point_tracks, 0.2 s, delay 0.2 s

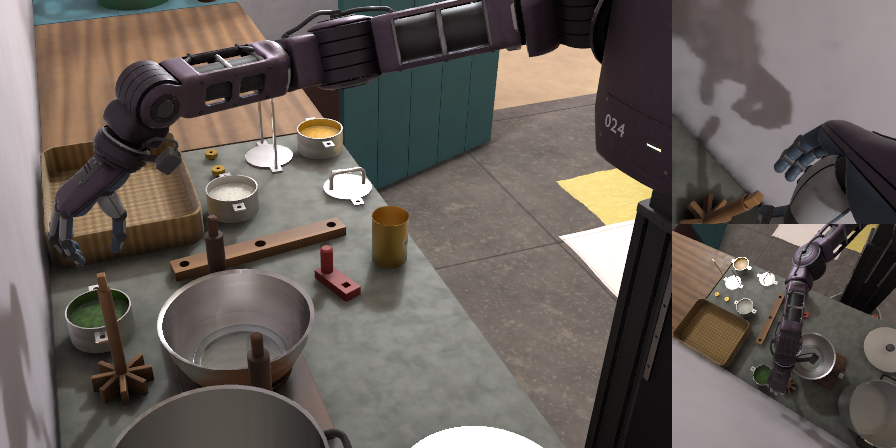R -289 31 976, 2 83 55, -90 26 -35, 32, tips 13 17 104, 18 61 106, 3 62 105, -11 62 102, -23 63 92. Base. Camera 782, -1 -84 -55
0: (75.8, 161.5, 0.910)
1: (116.8, 243.0, 0.985)
2: (73.7, 254.6, 0.966)
3: (0.013, 0.017, 0.104)
4: (0.018, 0.061, 0.106)
5: (0.003, 0.062, 0.105)
6: (-0.011, 0.062, 0.102)
7: (-0.023, 0.063, 0.092)
base: (0.000, 0.000, 0.000)

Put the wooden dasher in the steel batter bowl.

0: (77.3, 171.2, 0.916)
1: (117.2, 251.5, 0.992)
2: (74.6, 262.8, 0.973)
7: (-0.023, 0.063, 0.091)
